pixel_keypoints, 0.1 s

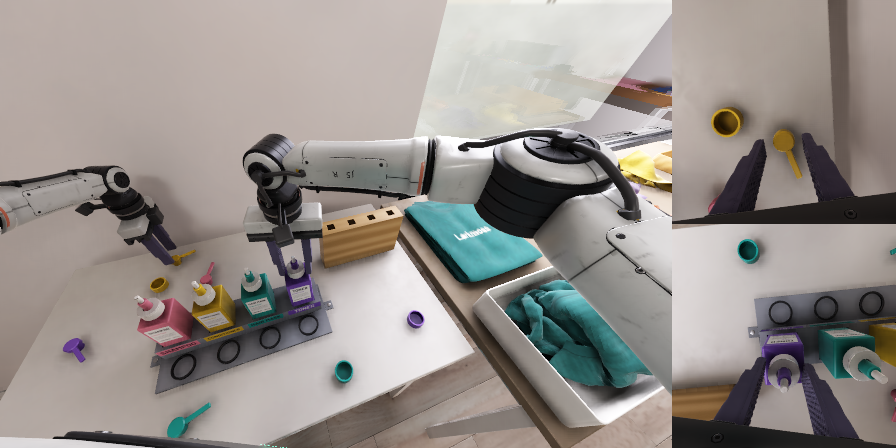R -90 97 496, 0 71 70, -100 5 -6, 47. L -500 88 671, 0 71 71, -36 -66 66, 47. Base. Camera 586, 0 -71 -71

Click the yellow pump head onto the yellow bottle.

R451508500471560506447567494 B500500500
